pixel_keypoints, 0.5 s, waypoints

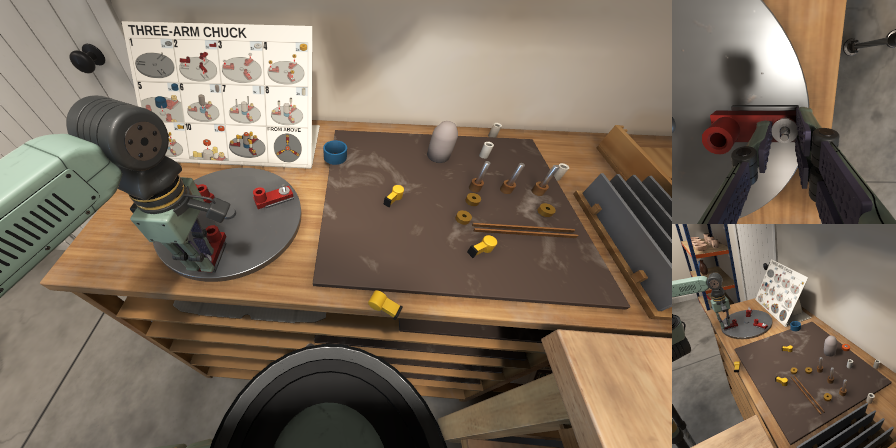R -237 55 509, 0 63 78, -8 77 -63, 21. Camera 1337, 0 -63 -78

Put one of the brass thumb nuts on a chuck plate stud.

R336477500371527507360564493
